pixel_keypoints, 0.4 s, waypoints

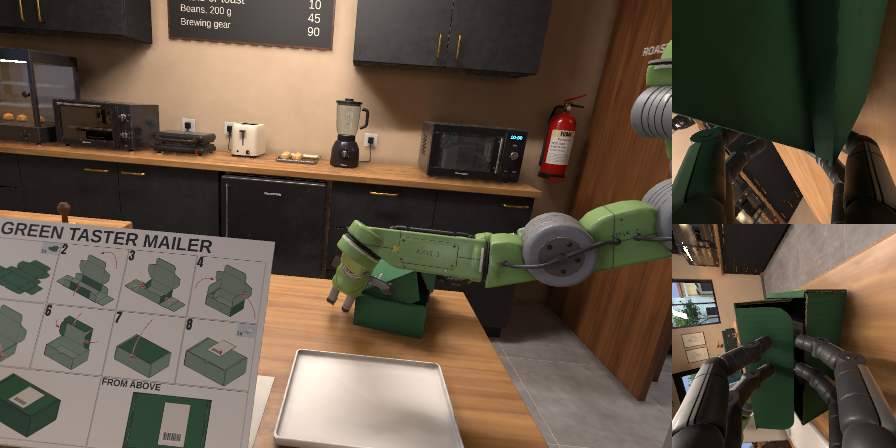R 250 99 979, -88 29 37, 36 92 12, 24, tips 18 -20 147, 18 20 147, -18 20 147, -18 -18 147. L 28 155 955, -9 46 88, -49 75 -44, 44, tips 18 30 147, 18 -30 146, -18 -30 147, -18 30 147. Base. Camera 1243, 8 -96 -28

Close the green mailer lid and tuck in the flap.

R673521476615522477626565480t500484500i500516500m500516500r500476500 L518570501504617499518579502i500499500m500500500r500500500 B500500500
